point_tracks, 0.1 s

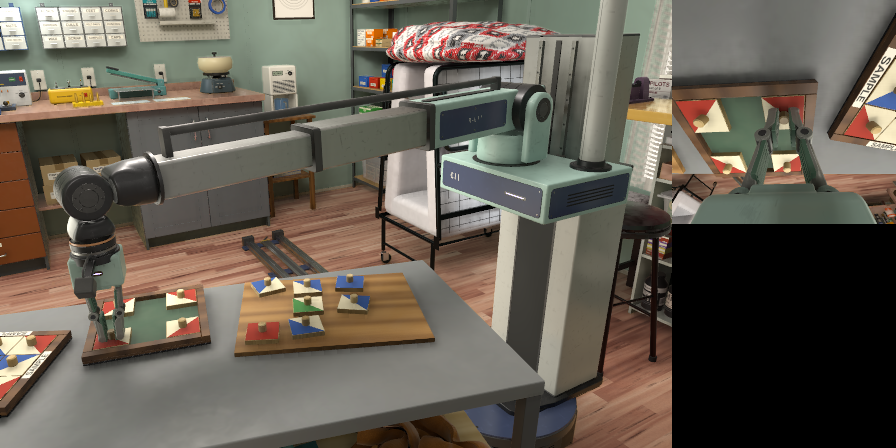R -360 168 842, 3 94 35, -96 12 -25, 12. Base. Camera 475, -3 -94 -34
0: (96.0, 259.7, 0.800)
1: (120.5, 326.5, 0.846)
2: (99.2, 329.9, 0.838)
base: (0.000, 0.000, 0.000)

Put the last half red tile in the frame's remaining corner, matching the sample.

0: (95.8, 259.7, 0.799)
1: (126.7, 325.7, 0.847)
2: (92.5, 331.2, 0.834)
